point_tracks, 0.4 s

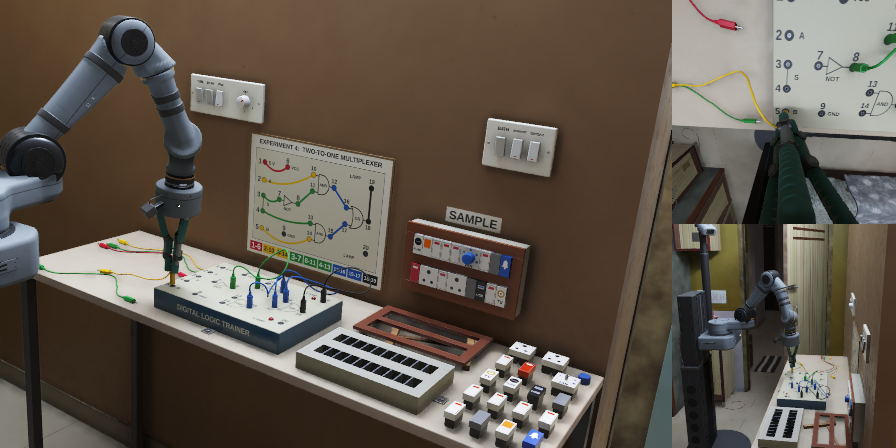R -370 96 1650, -15 92 37, 97 7 23, 5. Base. Camera 682, 7 -96 -28
0: (175.8, 216.7, 1.606)
1: (166.3, 265.0, 1.647)
2: (177.5, 265.6, 1.653)
base: (0.000, 0.000, 0.000)

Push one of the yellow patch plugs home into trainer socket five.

0: (176.0, 225.8, 1.612)
1: (167.4, 273.8, 1.654)
2: (176.4, 274.3, 1.658)
